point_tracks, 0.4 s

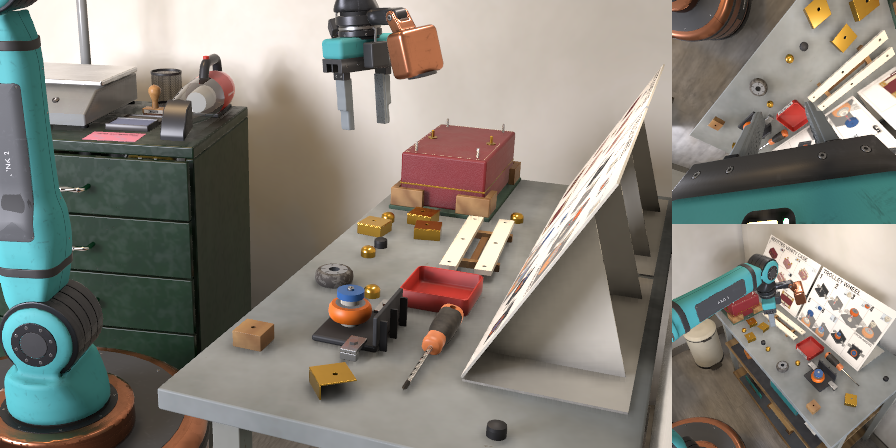R 44 -158 1343, 7 96 26, 80 -21 56, 56. Camera 1329, 1 -94 -33
0: (359.5, 35.6, 1.312)
1: (344.2, 121.1, 1.321)
2: (384.2, 113.8, 1.364)

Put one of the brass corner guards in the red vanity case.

0: (339.8, 87.5, 1.223)
1: (328.8, 179.4, 1.226)
2: (375.7, 169.0, 1.262)
